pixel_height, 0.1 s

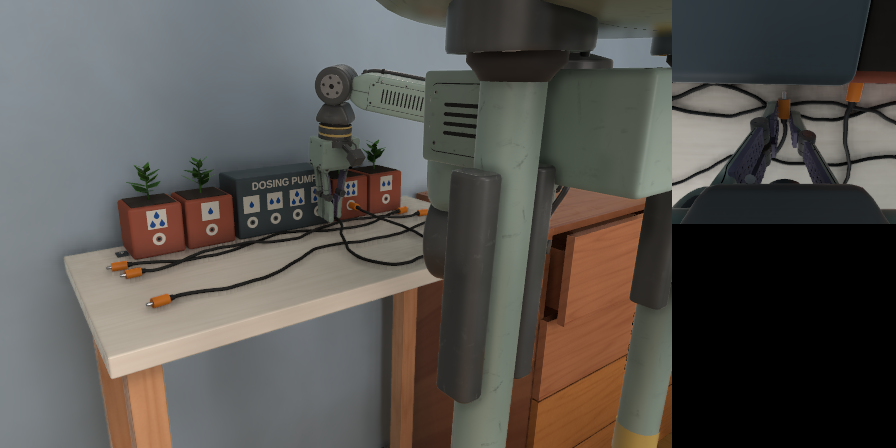R -13 270 1011, -6 99 10, 83 0 56, 13. Base. Camera 315, 0 28 96, 100 1 0

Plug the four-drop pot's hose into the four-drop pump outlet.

R330209045500500500487 B500500500
